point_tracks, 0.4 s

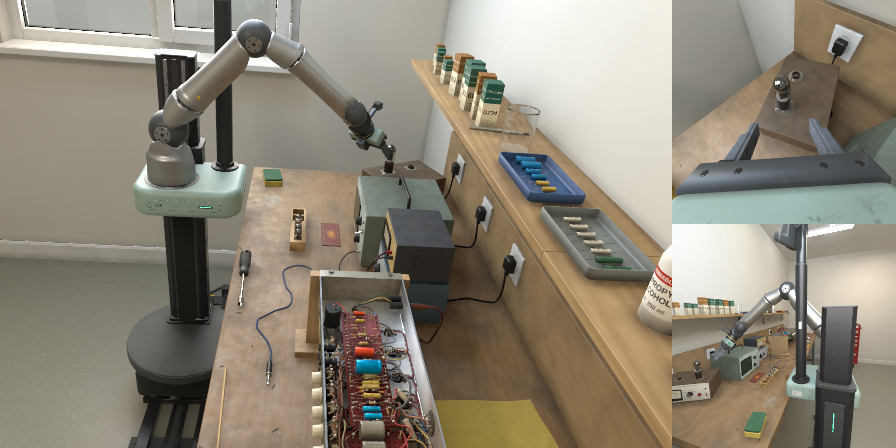R 136 -248 1870, 37 37 85, 79 36 -50, 72. Base. Camera 906, 8 -87 -49
0: (364.2, 130.3, 1.768)
1: (364.6, 144.8, 1.893)
2: (387.3, 152.8, 1.847)
base: (0.000, 0.000, 0.000)

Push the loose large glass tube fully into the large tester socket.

done
